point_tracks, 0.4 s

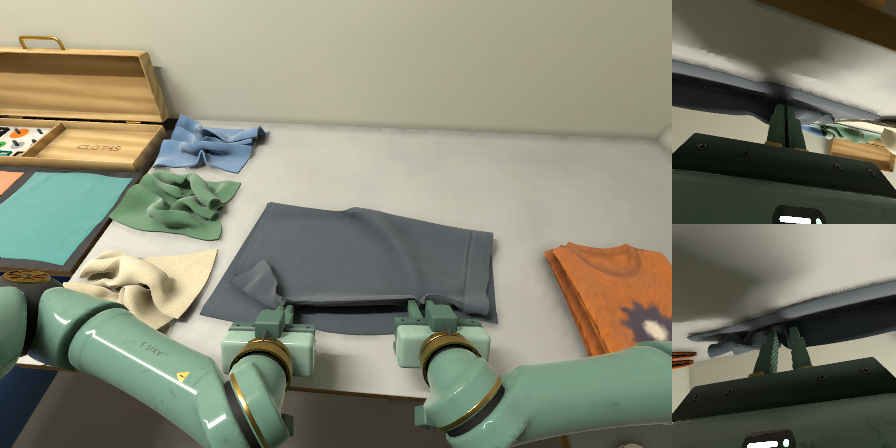R 137 136 510, 2 -19 98, -100 -2 2, 17. L -81 142 503, 3 -19 98, -100 -2 3, 2. Base. Head 6 49. Camera 1306, 0 -66 -75
0: (443.9, 352.4, 0.393)
1: (432.2, 308.3, 0.510)
2: (408.8, 307.8, 0.511)
10: (265.4, 358.8, 0.385)
11: (277.0, 312.8, 0.504)
12: (290.8, 313.1, 0.503)
base: (0.000, 0.000, 0.000)
head: (0.098, 0.849)

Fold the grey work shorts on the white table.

0: (443.7, 352.0, 0.393)
1: (432.1, 308.2, 0.510)
2: (409.0, 307.7, 0.511)
10: (265.5, 358.1, 0.386)
11: (270.6, 312.2, 0.505)
12: (297.0, 312.9, 0.504)
